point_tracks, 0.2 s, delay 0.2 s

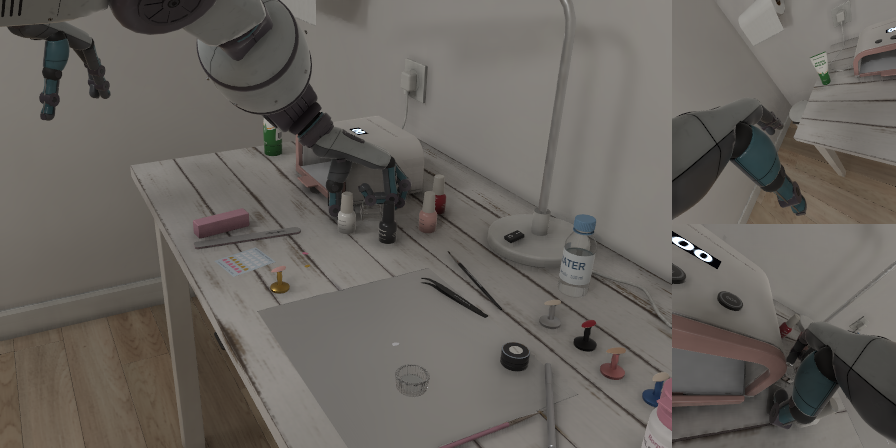R 60 -16 1194, 13 93 33, 99 -11 -7, 31, tips 24 22 136, 24 94 137, 8 54 93. L -460 -220 1212, -1 90 44, -33 42 -85, 119, tips 21 13 152, 30 -130 154, 6 -130 154. Camera 524, 1 -90 -44
0: (361.7, 147.0, 1.154)
1: (355.1, 215.7, 1.196)
2: (384.5, 212.3, 1.192)
3: (0.024, 0.022, 0.136)
4: (0.024, 0.094, 0.137)
5: (0.008, 0.054, 0.093)
10: (63.0, 28.9, 1.159)
11: (47.4, 109.2, 1.154)
12: (99.1, 88.5, 1.271)
13: (0.021, 0.013, 0.152)
14: (0.030, -0.130, 0.154)
15: (0.006, -0.130, 0.154)

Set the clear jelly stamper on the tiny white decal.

0: (362.2, 148.2, 1.155)
1: (356.7, 216.6, 1.197)
2: (384.0, 213.5, 1.193)
3: (0.024, 0.026, 0.134)
4: (0.024, 0.090, 0.135)
10: (63.1, 29.0, 1.159)
11: (47.5, 109.3, 1.154)
12: (99.1, 88.6, 1.271)
